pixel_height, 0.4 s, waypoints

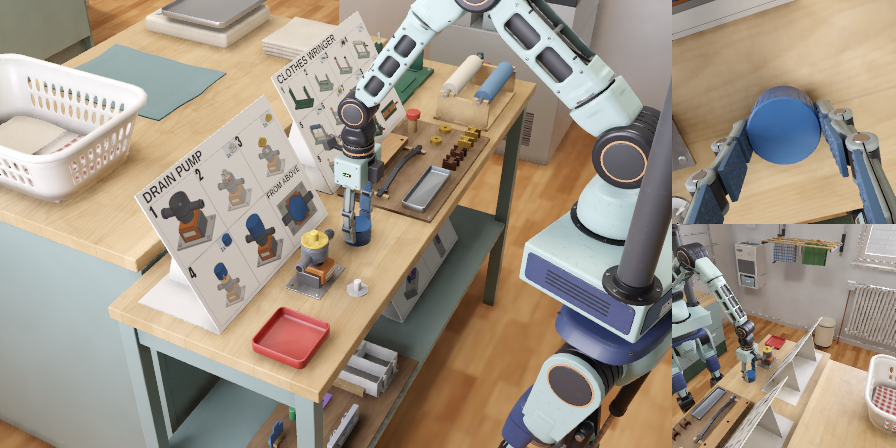R 44 1014 1351, 0 100 0, 49 0 87, 58. Camera 1051, 0 60 80, 100 0 0

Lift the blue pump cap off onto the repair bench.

R357224035500499500516
